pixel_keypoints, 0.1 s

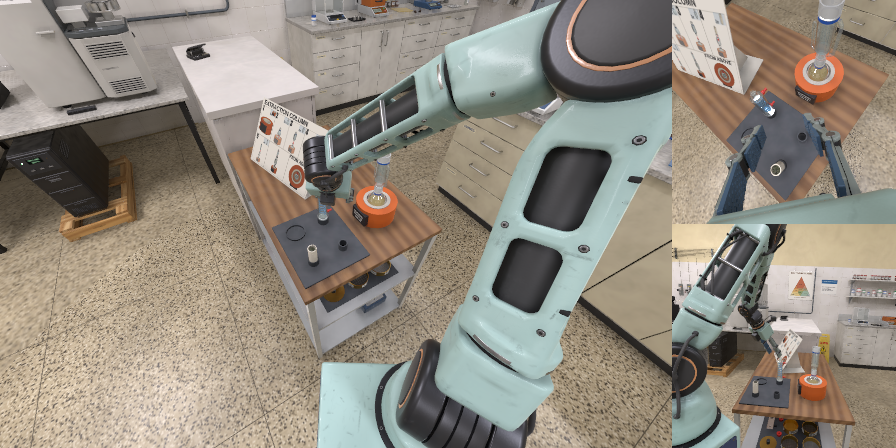R -3 -79 715, 7 11 99, 99 11 -8, 64. Camera 765, 0 -65 -76

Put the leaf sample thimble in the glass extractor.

R480467503474477504501483500
